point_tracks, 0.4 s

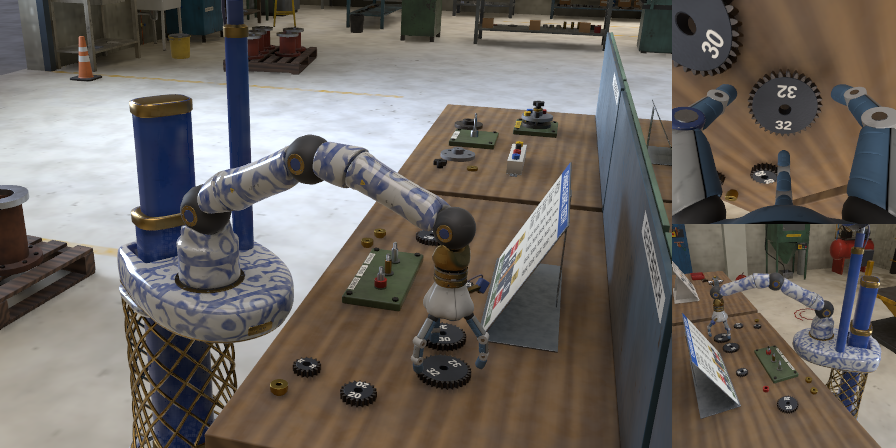R 201 241 1413, -2 93 36, 15 36 -92, 116, tips 0 -66 147, 57 33 147, -57 33 147. Base. Camera 1648, 1 -93 -37
0: (448.1, 295.0, 1.369)
1: (433.6, 335.0, 1.475)
2: (454.5, 372.9, 1.350)
3: (0.000, -0.066, 0.147)
4: (0.057, 0.033, 0.147)
5: (-0.057, 0.033, 0.147)
base: (0.000, 0.000, 0.000)

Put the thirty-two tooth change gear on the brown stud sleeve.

0: (447.8, 295.8, 1.370)
1: (433.3, 335.5, 1.476)
2: (454.1, 373.8, 1.351)
3: (0.000, -0.065, 0.147)
4: (0.058, 0.033, 0.147)
5: (-0.057, 0.032, 0.147)
